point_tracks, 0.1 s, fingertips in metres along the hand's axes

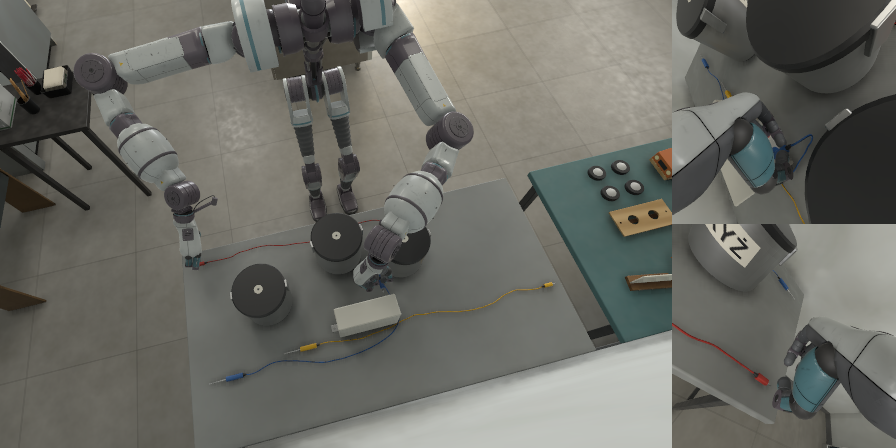R -507 119 1341, -27 51 82, 21 86 -47, 11, tips 24 36 133, 26 81 136, 8 55 93. L 148 199 1245, 53 51 67, 84 -41 -36, 1, tips 23 -41 133, 27 -68 136, 9 -56 78. Base. Camera 1305, -5 -43 -90
0: (191.3, 240.5, 1.243)
1: (192.6, 252.5, 1.348)
2: (192.9, 260.4, 1.333)
3 thumb: (0.024, 0.036, 0.133)
4 index: (0.026, 0.081, 0.136)
5 middle: (0.008, 0.055, 0.093)
10: (362.2, 267.5, 1.164)
11: (382.5, 282.1, 1.241)
12: (377.0, 284.3, 1.249)
13 thumb: (0.023, -0.041, 0.133)
14 index: (0.027, -0.068, 0.136)
15 middle: (0.009, -0.056, 0.078)
base: (0.000, 0.000, 0.000)

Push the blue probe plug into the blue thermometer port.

0: (191.4, 240.5, 1.244)
1: (192.7, 252.5, 1.350)
2: (193.0, 260.4, 1.335)
10: (359.4, 270.8, 1.189)
11: (379.4, 285.0, 1.266)
12: (374.2, 287.0, 1.274)
13 thumb: (0.025, -0.048, 0.131)
14 index: (0.028, -0.061, 0.132)
